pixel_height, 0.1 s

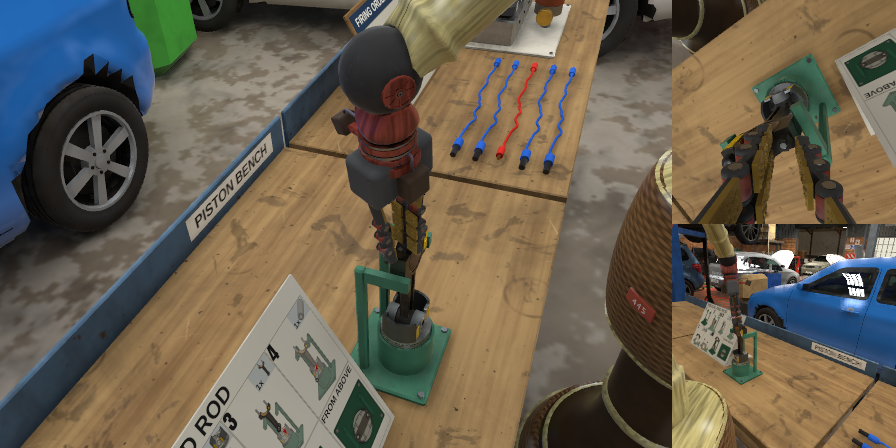R 55 522 567, 9 98 18, -77 18 -62, 21. Base. Camera 814, -3 65 76, 100 5 0

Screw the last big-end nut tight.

R397243292495450491487 B500500500
